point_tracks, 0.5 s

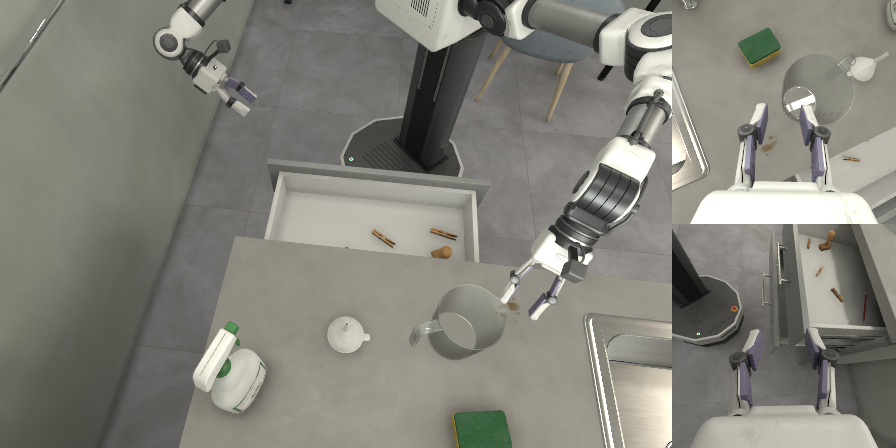R -229 -311 1069, 75 53 40, -14 72 -69, 54. L 319 134 712, -37 82 44, -85 -48 19, 40. Camera 1159, 0 -48 -88
0: (205.2, 71.1, 1.021)
1: (250.0, 95.1, 1.094)
2: (241.8, 109.9, 1.044)
10: (563.5, 245.3, 0.659)
11: (504.4, 291.8, 0.717)
12: (537.4, 310.1, 0.706)

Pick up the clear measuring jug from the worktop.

0: (205.3, 70.9, 1.021)
1: (250.0, 95.0, 1.094)
2: (241.9, 109.8, 1.044)
10: (544.4, 270.5, 0.680)
11: (488.6, 313.7, 0.739)
12: (520.4, 331.7, 0.727)
